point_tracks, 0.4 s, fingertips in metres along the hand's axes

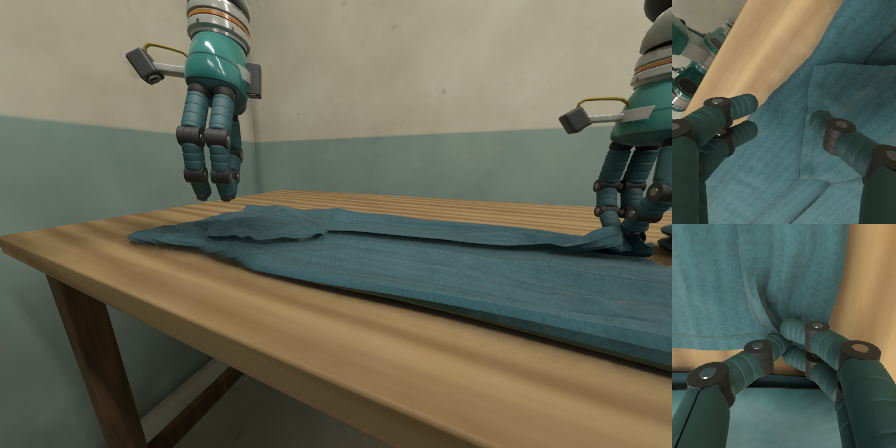R 349 -4 272, 0 97 25, 41 -23 88, 0, tips 0 -6 146, 12 5 147, -12 6 147. L -131 -45 265, -5 99 13, -18 -14 97, 39, tips 0 29 146, 12 -28 146, -12 -28 146. Base. Head 34 15. Camera 115, 0 -97 -26
0: (664.8, 109.5, 0.242)
1: (635.2, 221.7, 0.263)
2: (623.0, 218.0, 0.280)
3 thumb: (0.000, -0.006, 0.146)
4 index: (0.012, 0.005, 0.147)
5 middle: (-0.012, 0.006, 0.147)
10: (219.8, 73.1, 0.249)
11: (228.8, 185.1, 0.294)
12: (213.1, 183.8, 0.236)
13 thumb: (0.000, 0.029, 0.146)
14 index: (0.012, -0.028, 0.146)
15 middle: (-0.012, -0.028, 0.146)
base: (0.000, 0.000, 0.000)
head: (0.602, 0.260)

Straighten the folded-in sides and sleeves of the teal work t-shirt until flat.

0: (664.3, 109.7, 0.242)
1: (634.8, 221.8, 0.263)
2: (622.6, 218.1, 0.281)
3 thumb: (0.000, 0.009, 0.139)
4 index: (0.012, -0.006, 0.141)
5 middle: (-0.012, -0.005, 0.142)
10: (219.1, 68.5, 0.261)
11: (225.3, 175.9, 0.309)
12: (228.0, 175.7, 0.258)
